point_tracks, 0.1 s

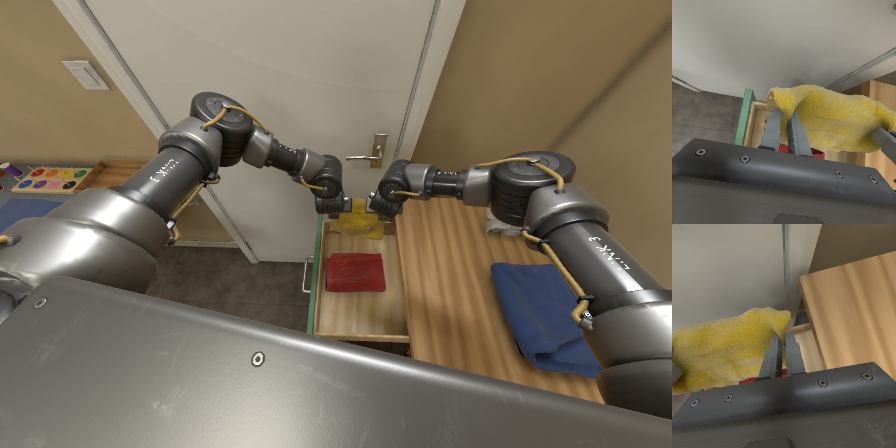R 163 -53 796, 14 2 99, 99 3 -14, 7. L 3 -60 800, 9 1 100, 100 3 -9, 11. Base. Head 12 56. Camera 1533, 0 -56 -83
0: (383.2, 204.6, 0.677)
1: (376.8, 207.9, 0.798)
2: (384.7, 208.0, 0.794)
10: (332.6, 202.8, 0.680)
11: (340.3, 206.3, 0.799)
12: (331.6, 206.1, 0.801)
base: (0.000, 0.000, 0.000)
head: (0.209, 0.979)

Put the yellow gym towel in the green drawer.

0: (381.3, 209.6, 0.707)
1: (375.8, 209.0, 0.827)
2: (382.6, 209.2, 0.824)
10: (332.5, 208.0, 0.709)
11: (339.5, 207.8, 0.827)
12: (332.4, 207.6, 0.830)
head: (0.211, 0.976)
